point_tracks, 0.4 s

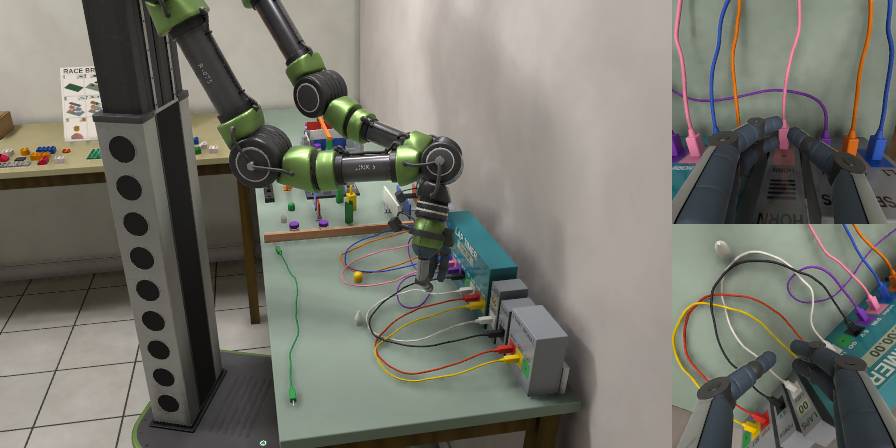R 187 108 1152, 14 78 61, 49 -59 64, 15, tips 0 -17 145, 12 15 147, -12 16 146. L 221 36 1439, -1 92 39, -5 -39 92, 5, tips 0 12 145, 12 -10 146, -12 -11 147. Base. Camera 1508, -2 -90 -44
0: (428.6, 230.9, 1.079)
1: (427.6, 284.3, 1.141)
2: (434.6, 272.5, 1.164)
3: (0.000, -0.017, 0.145)
4: (0.012, 0.015, 0.147)
5: (-0.012, 0.016, 0.146)
10: (429.5, 191.4, 1.392)
11: (425.0, 235.7, 1.450)
12: (427.0, 240.0, 1.427)
13: (0.000, 0.012, 0.145)
14: (0.012, -0.010, 0.146)
15: (-0.012, -0.011, 0.147)
base: (0.000, 0.000, 0.000)

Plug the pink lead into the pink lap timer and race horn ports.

0: (428.4, 230.9, 1.079)
1: (427.5, 284.4, 1.141)
2: (434.6, 272.3, 1.164)
4: (0.012, 0.016, 0.147)
5: (-0.012, 0.016, 0.147)
10: (431.9, 191.2, 1.392)
11: (427.4, 235.8, 1.449)
12: (428.9, 239.2, 1.430)
13: (0.000, 0.003, 0.141)
14: (0.012, -0.002, 0.143)
15: (-0.012, -0.003, 0.144)
